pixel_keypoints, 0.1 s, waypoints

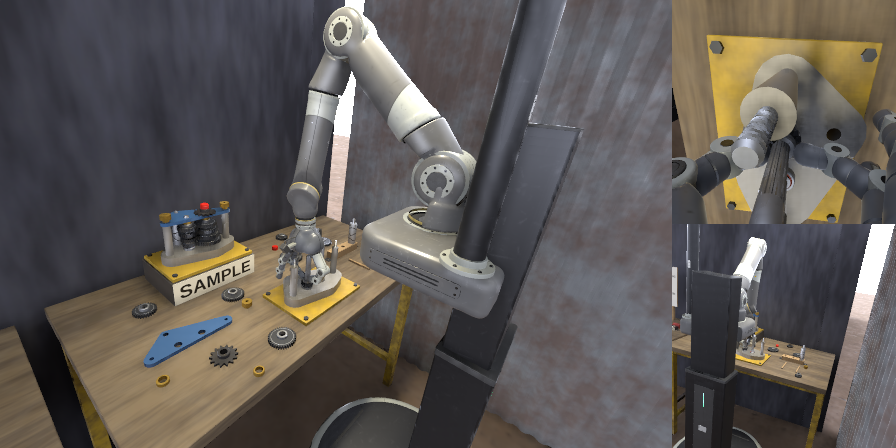R -91 173 949, -1 94 33, -78 -21 58, 20, tips 0 -24 158, 30 95 176, 0 19 160, -30 95 177. Base. Camera 589, 9 -92 -37

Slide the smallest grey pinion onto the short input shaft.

R469529500473583504468579495t500513493i500500500m500483490r500500500 B500500500
